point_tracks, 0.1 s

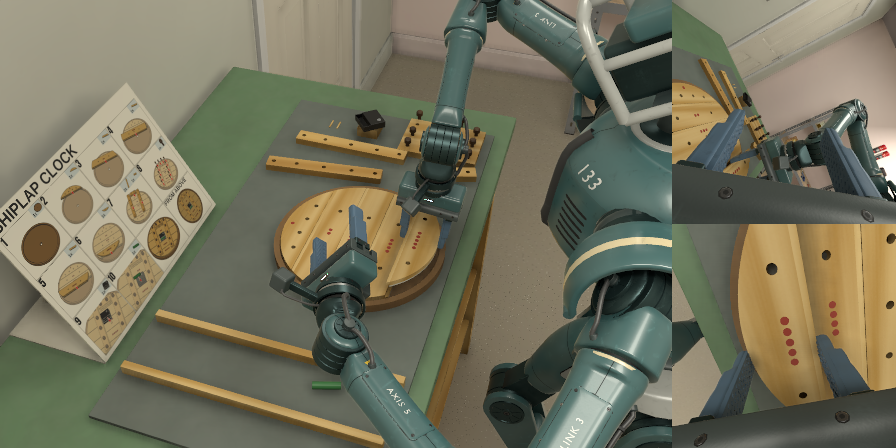R 159 20 1426, -7 72 69, -94 -28 19, 60. L 2 10 1142, -1 -68 73, 63 -57 -52, 73. Base. Camera 1054, -1 -73 -68
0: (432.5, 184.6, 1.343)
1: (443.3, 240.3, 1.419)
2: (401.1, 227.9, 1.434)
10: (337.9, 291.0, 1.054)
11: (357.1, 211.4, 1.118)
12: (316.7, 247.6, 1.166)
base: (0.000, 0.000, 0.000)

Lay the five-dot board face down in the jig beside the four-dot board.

0: (432.4, 187.7, 1.349)
1: (440.8, 242.3, 1.426)
2: (403.9, 231.5, 1.439)
10: (337.9, 291.0, 1.054)
11: (357.1, 211.4, 1.118)
12: (316.7, 247.7, 1.166)
